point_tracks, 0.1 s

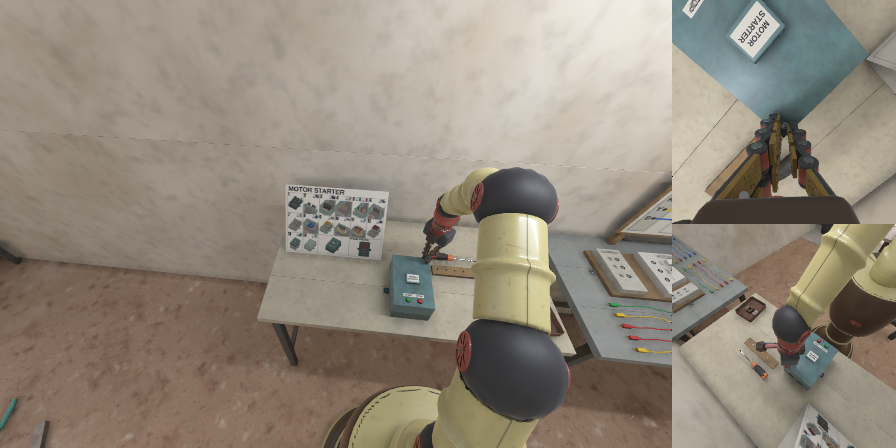R 353 126 1026, 0 66 75, -63 -58 52, 8. Base. Camera 972, 0 -66 -75
0: (435.5, 236.2, 0.936)
1: (429.6, 258.1, 1.018)
2: (423.8, 253.4, 1.033)
base: (0.000, 0.000, 0.000)

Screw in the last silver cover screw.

0: (436.2, 236.7, 0.934)
1: (428.3, 258.6, 1.017)
2: (426.4, 254.3, 1.030)
